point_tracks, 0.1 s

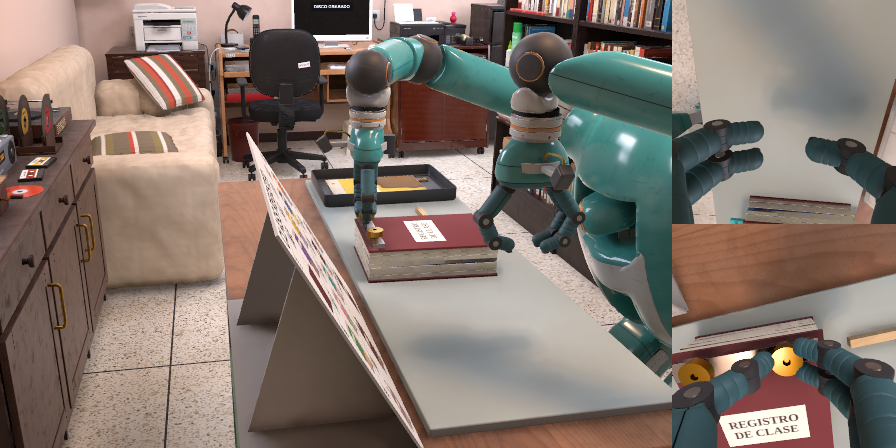R 51 -22 1213, 0 94 34, 0 -34 94, 15, tips 0 -17 145, 12 15 146, -12 17 146. L 242 34 907, 1 94 33, -98 7 -17, 30, tips 0 24 129, 12 -23 131, -12 -23 130. Base. Camera 488, 0 -94 -34
0: (366.2, 141.1, 1.171)
1: (365.5, 213.2, 1.196)
2: (364.6, 206.5, 1.229)
3: (0.000, -0.017, 0.145)
4: (0.012, 0.015, 0.146)
5: (-0.012, 0.017, 0.146)
10: (531.8, 158.0, 0.867)
11: (505.5, 250.9, 0.903)
12: (542.3, 247.9, 0.911)
13: (0.000, 0.024, 0.129)
14: (0.012, -0.023, 0.131)
15: (-0.012, -0.023, 0.130)
base: (0.000, 0.000, 0.000)

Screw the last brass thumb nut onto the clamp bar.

0: (366.2, 139.9, 1.172)
1: (365.2, 210.6, 1.203)
2: (365.0, 206.6, 1.223)
3: (0.000, -0.008, 0.141)
4: (0.012, 0.009, 0.144)
5: (-0.012, 0.010, 0.144)
10: (532.1, 157.8, 0.867)
11: (505.9, 250.7, 0.903)
12: (542.6, 247.7, 0.911)
15: (-0.012, -0.022, 0.130)
